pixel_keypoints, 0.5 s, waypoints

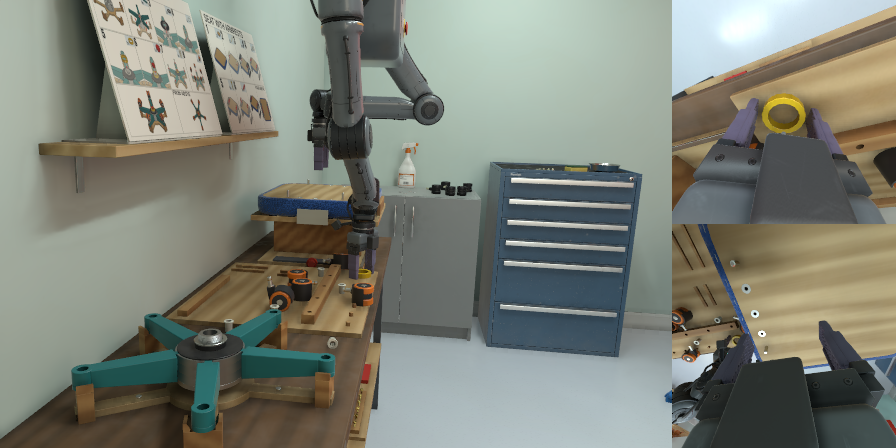R -48 -194 1833, -3 98 19, 15 -19 97, 94. L 76 141 1634, -3 98 19, -62 14 -77, 70. Base. Camera 474, 3 -98 -19

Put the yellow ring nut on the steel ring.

R485356500 L526511500519573509529568491 B500500500
